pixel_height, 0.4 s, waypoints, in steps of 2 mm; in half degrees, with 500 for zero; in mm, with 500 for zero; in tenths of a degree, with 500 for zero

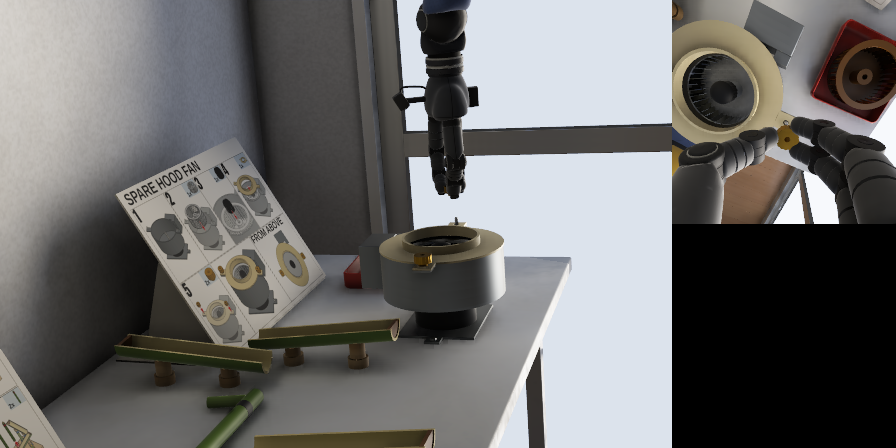R 150 414 1761, -1 100 0, -5 0 100, 12, tips 0 -17 175, 15 16 177, -15 17 177. Base. Camera 1412, -2 26 97, 100 9 0

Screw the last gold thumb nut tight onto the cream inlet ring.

R453182499500497499488t500514494i500488495m500487495 B500500500
